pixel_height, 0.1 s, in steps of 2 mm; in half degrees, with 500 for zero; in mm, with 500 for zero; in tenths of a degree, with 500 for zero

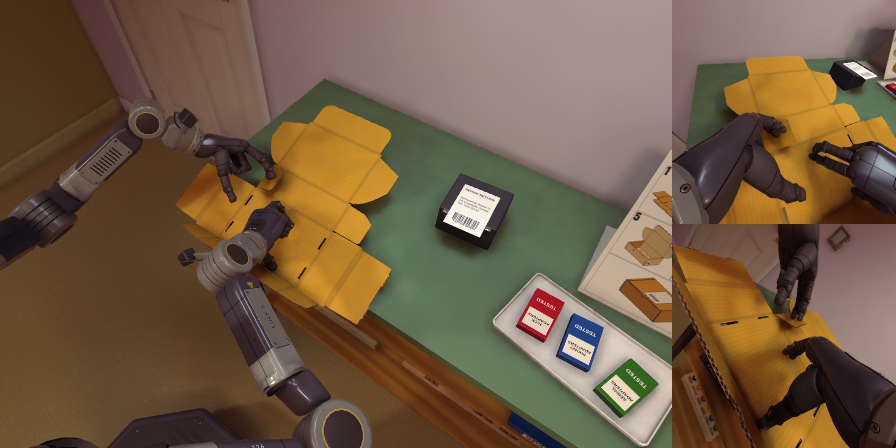R -152 760 530, 24 93 26, 8 -29 95, 96, tips 15 -9 124, 24 103 125, 6 103 125, -10 40 66, -21 39 60. L -204 699 632, 42 74 -52, -67 -13 -73, 88, tips 15 5 124, 24 -98 126, 6 -98 125, -10 -40 66, -21 -39 60. Base. Camera 1598, -3 80 60, 100 3 0

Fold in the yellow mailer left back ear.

R277240415500501500486t505506502i500499500m499500501r500500501l501500500 L235174458498503499501t500500500i501499500m500500500r501500500l500500500 B500500500
